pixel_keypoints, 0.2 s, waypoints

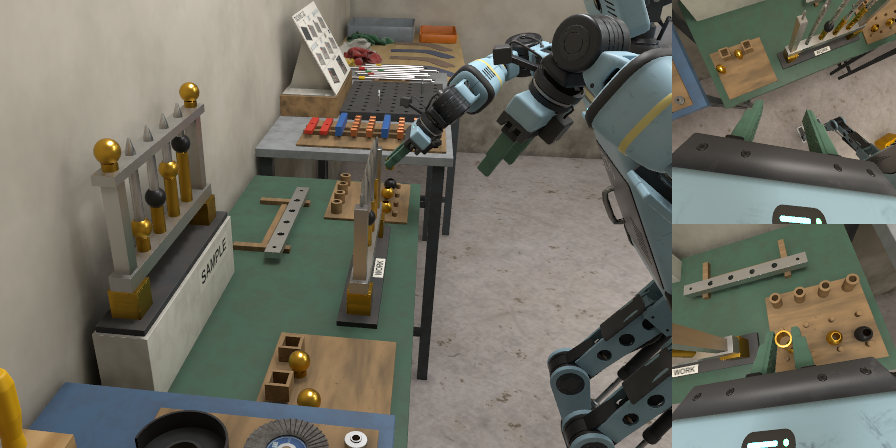R 141 -162 1644, -68 61 41, 14 -44 89, 21. L 239 -93 933, -37 63 69, 68 -32 66, 56. Base. Camera 718, 0 -90 -44

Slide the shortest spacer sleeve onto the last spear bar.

R595355466560405473560401462 L710311500674394500647414500 B500500500
